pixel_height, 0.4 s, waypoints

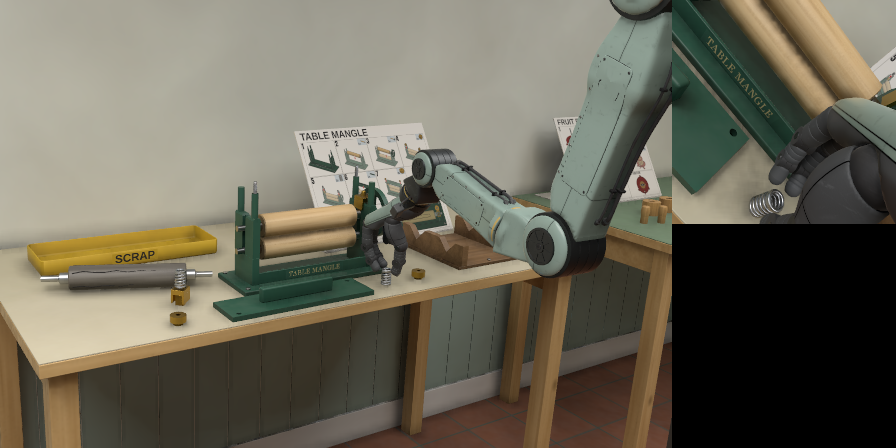R 131 513 1552, 13 99 11, -68 0 73, 27, tips 19 33 148, 30 80 150, 8 79 150, -13 49 80. Base. Camera 558, 1 27 96, 100 -5 0

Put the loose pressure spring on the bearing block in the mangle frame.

R386269034500500500484t500507500i500491500m500491500r500500500 B500500500
